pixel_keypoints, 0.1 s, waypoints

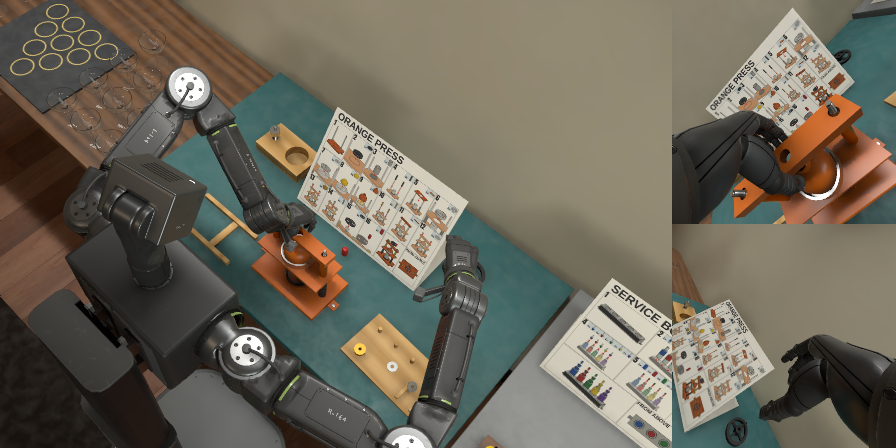R 234 68 1430, 2 11 99, 14 -98 11, 45, tips 12 3 106, 17 79 107, 4 42 87, -9 34 56, -18 33 50. L -86 26 1623, -8 53 84, -71 57 -43, 48, tips 12 -9 105, 18 -70 106, 3 -70 106, -11 -70 102, -23 -72 92. Base. Camera 1622, 5 -52 -85

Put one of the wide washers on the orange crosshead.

R620540501609575500613519501t501487498i496509497m501495479r500500500l500500499 L465473500453526501472504499t500500500i500500500m500500500r500499500l500500500 B500500500
